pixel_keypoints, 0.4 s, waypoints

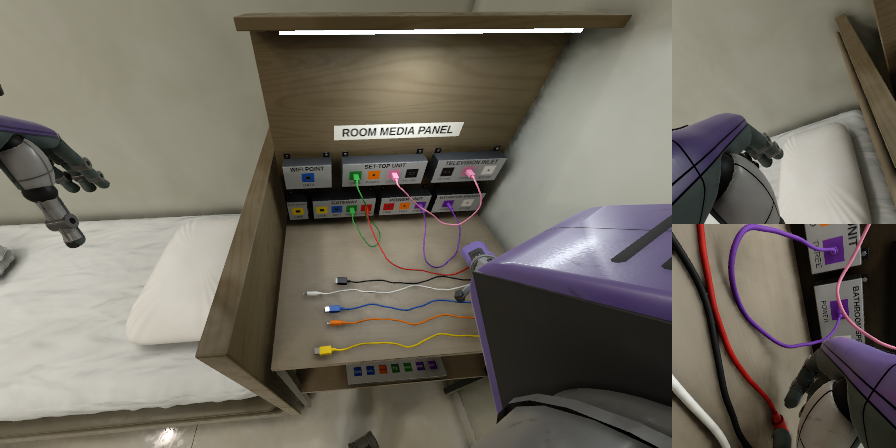R 429 123 664, 67 41 62, -15 -74 65, 12, tips 18 28 106, 18 66 108, 6 44 74, -10 40 66. L -320 -23 286, 0 70 72, 45 64 -62, 96, tips 15 12 123, 21 -106 124, 4 -106 125, -13 -107 122. Base. Head -27 46. Camera 1376, 0 -70 -72

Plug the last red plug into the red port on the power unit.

R635541524650568519642552527t500500500i500500500m500500500r500500500 L146320499 B500500500
